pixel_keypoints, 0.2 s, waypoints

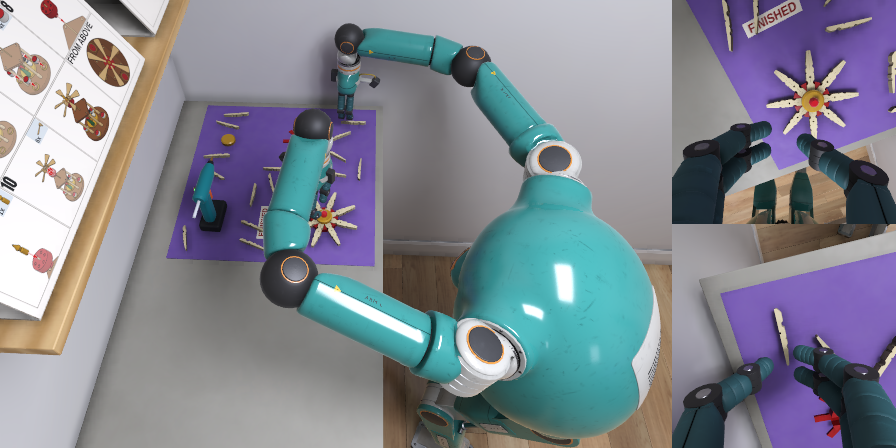R 34 -319 1457, 0 56 83, -21 81 -54, 19, tips 0 -19 146, 12 17 147, -12 17 147. L -40 -45 1156, 1 57 82, 50 -72 49, 24, tips 0 21 145, 12 -20 146, -12 -20 146. Base. Camera 1067, -1 -57 -82

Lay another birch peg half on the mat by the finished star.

R512281502512322503510340500t500500500i500500500m500500500 L479416500487457501475481499t500500500i500500501m500500501 B500500500
